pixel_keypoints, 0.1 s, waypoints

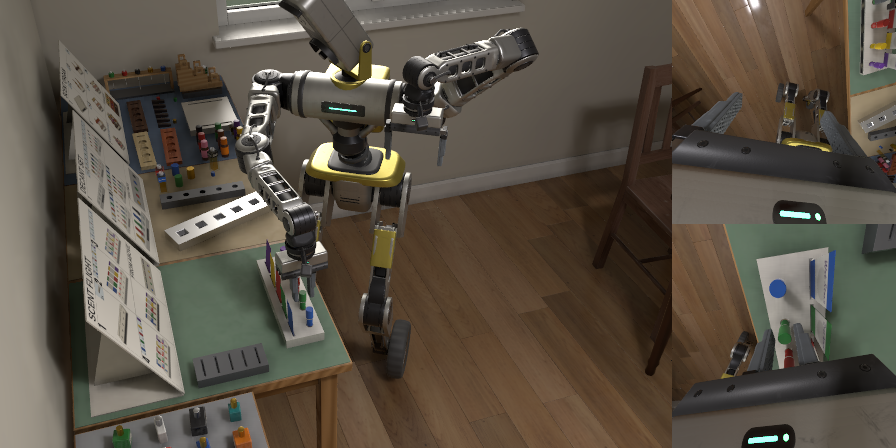R -77 162 1695, 1 82 57, -92 24 -32, 28. L 181 -156 1684, 0 80 60, -97 -14 18, 110. Base. Camera 2015, 0 -80 -60

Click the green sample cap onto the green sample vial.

R464541501476598500457606500 L580329500 B500500500
